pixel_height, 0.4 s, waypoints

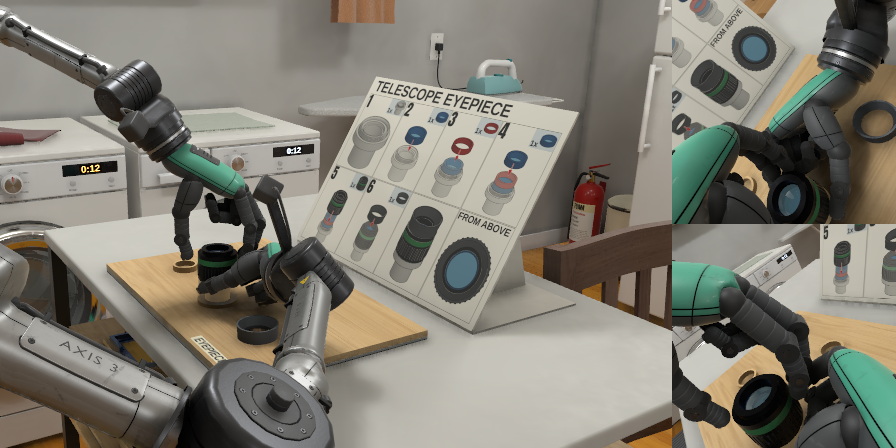R -139 356 920, -83 44 34, 38 0 92, 25, tips 15 20 124, 15 77 125, 7 45 63, -10 43 56, -22 42 51. L -142 317 923, -2 100 -1, -99 -2 -12, 55, tips 15 -12 124, 24 -81 126, 7 -81 125, -10 -40 66, -21 -39 60. Camera 398, 1 29 96, 100 -3 0

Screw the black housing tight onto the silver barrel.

R218279042500501499485t502518496i502483497m500500500r500500500l500500500 L215249081502404500501t500500500i500499500m500500500r500500500l500500500
